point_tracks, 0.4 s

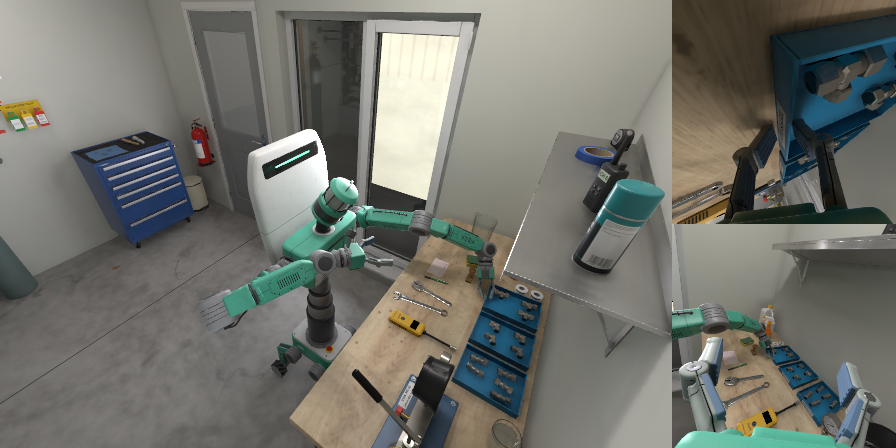R 160 89 1042, 94 -14 31, 34 50 -80, 116. L 707 337 1441, 0 100 -5, 88 -3 -48, 22. Base. Camera 2036, 0 -81 -58
0: (349.5, 255.5, 1.004)
1: (373.3, 238.6, 1.096)
2: (392.0, 261.3, 0.987)
10: (484.8, 269.1, 1.448)
11: (490.5, 295.2, 1.431)
12: (480.6, 294.5, 1.452)
base: (0.000, 0.000, 0.000)

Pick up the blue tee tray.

0: (349.8, 255.6, 1.004)
1: (373.6, 238.7, 1.096)
2: (392.3, 261.4, 0.987)
10: (484.8, 269.5, 1.449)
11: (488.2, 295.4, 1.437)
12: (482.8, 295.0, 1.448)
